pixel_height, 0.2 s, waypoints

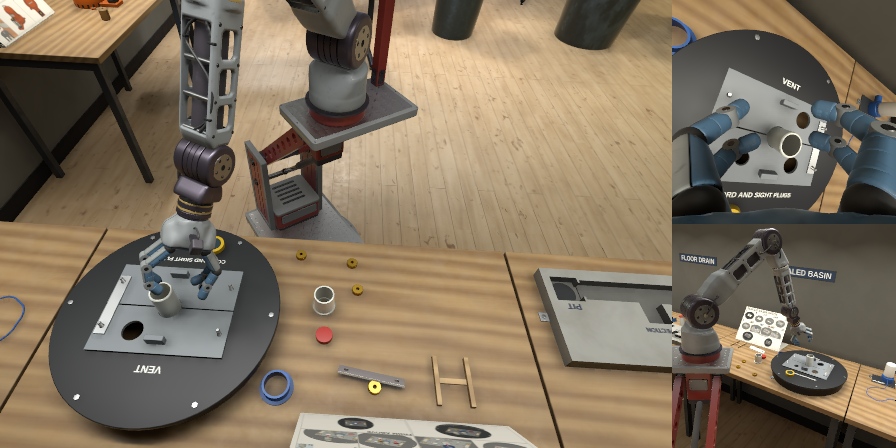R -282 628 380, -28 81 -52, -85 -46 -27, 62, tips 18 -43 145, 18 34 136, -18 34 136, -18 -34 135. Base. Camera 836, 2 75 66, 100 -3 0

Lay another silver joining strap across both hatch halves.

R209297196489483508488t500508489i500496495m500496495r500504496 B500500500
